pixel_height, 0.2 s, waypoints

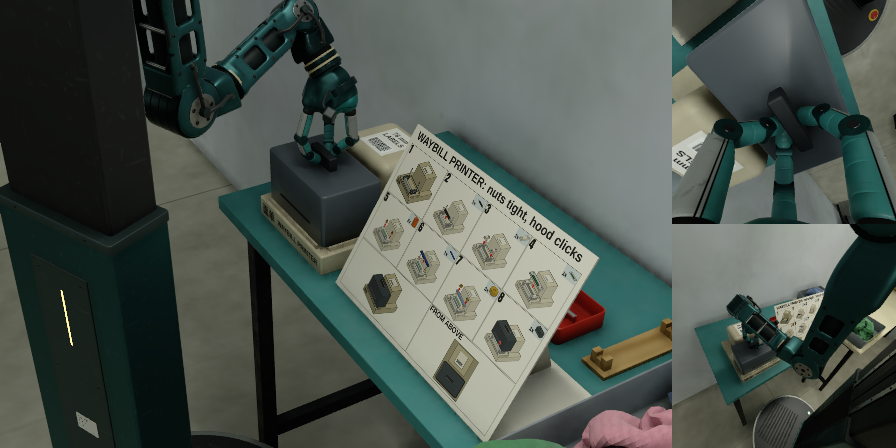R -12 835 1481, -2 100 0, -86 -2 50, 7, tips 0 -6 148, 20 12 151, -5 3 151. Base. Camera 994, 0 55 83, 100 0 0

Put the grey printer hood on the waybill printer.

R327154157500500500516t500520487i466480476m531482471
